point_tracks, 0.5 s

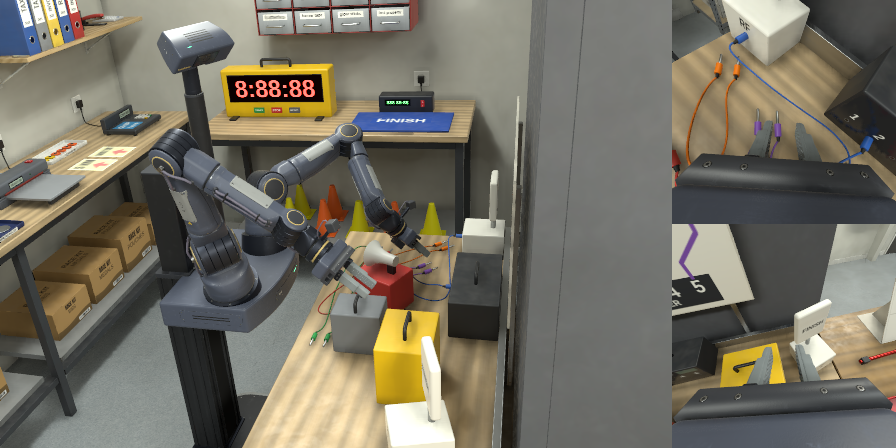R 70 144 1508, 79 61 -7, -41 44 -80, 32. L 284 88 2168, 68 57 46, 37 28 -89, 32. Base. Camera 1957, -8 -89 -45
0: (324.2, 254.2, 1.516)
1: (370.2, 280.6, 1.529)
2: (361.7, 292.4, 1.487)
10: (398.7, 229.1, 2.113)
11: (425.8, 252.6, 2.145)
12: (418.1, 247.5, 2.192)
base: (0.000, 0.000, 0.000)

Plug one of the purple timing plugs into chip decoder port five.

0: (324.3, 254.3, 1.516)
1: (370.3, 280.7, 1.528)
2: (361.8, 292.5, 1.487)
10: (400.6, 233.4, 2.123)
11: (426.8, 257.6, 2.155)
12: (420.4, 251.1, 2.201)
